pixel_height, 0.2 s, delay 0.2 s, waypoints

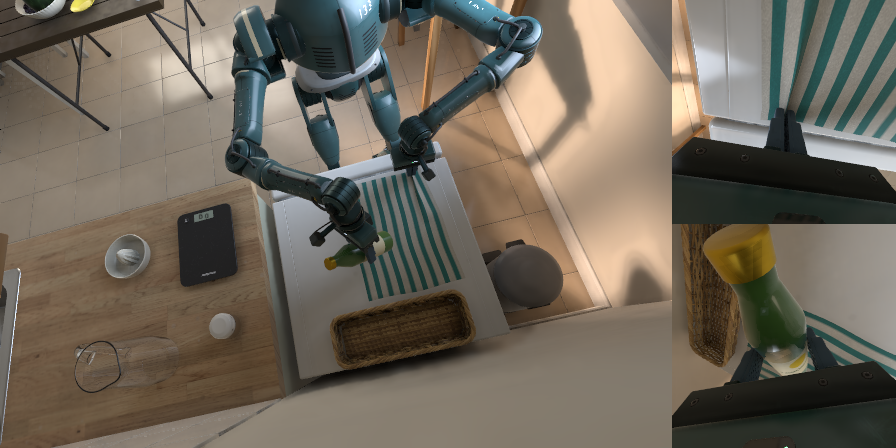R -69 806 195, 11 94 -31, -70 30 65, 55. L 72 916 457, 1 100 2, -98 1 -18, 3. Base. Camera 931, -16 94 31, 99 16 0

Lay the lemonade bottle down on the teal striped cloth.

R369246119512509491490 L410170015499500501503 B500500500
